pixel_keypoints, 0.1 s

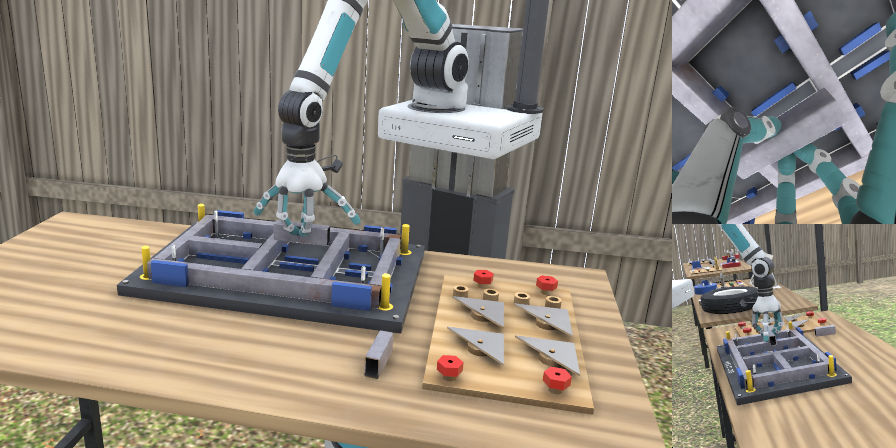R -73 6 1410, -1 93 36, -23 35 -91, 21, tips 0 -18 146, 110 -36 130, 8 17 145, -8 16 145, -110 -36 130. Base. Camera 597, 2 -94 -35

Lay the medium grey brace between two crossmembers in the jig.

R461429502464506497460512507t500531477i501500499m492476485r508478486l499499499 B500500500
